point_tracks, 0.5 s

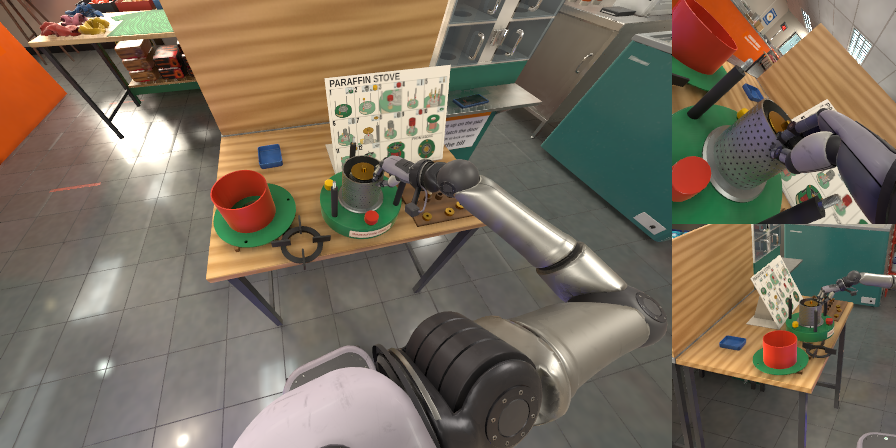R 112 -107 582, -26 27 93, -60 -80 6, 0, tips 12 37 103, 20 45 105, 5 45 105, -8 34 50. Base. Head -22 55. Camera 561, 0 -57 -82
0: (403.2, 156.7, 0.471)
1: (380.4, 185.0, 0.581)
2: (375.6, 179.0, 0.583)
3: (0.012, 0.037, 0.103)
4: (0.020, 0.045, 0.105)
5: (0.005, 0.045, 0.105)
6: (-0.008, 0.034, 0.050)
base: (0.000, 0.000, 0.000)
head: (-0.386, 0.961)

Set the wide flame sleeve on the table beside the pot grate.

0: (405.9, 153.5, 0.460)
1: (381.0, 181.6, 0.571)
2: (376.4, 175.3, 0.572)
3: (0.021, 0.078, 0.068)
4: (0.013, 0.019, 0.089)
5: (0.003, 0.020, 0.087)
6: (-0.008, 0.036, 0.047)
head: (-0.384, 0.961)
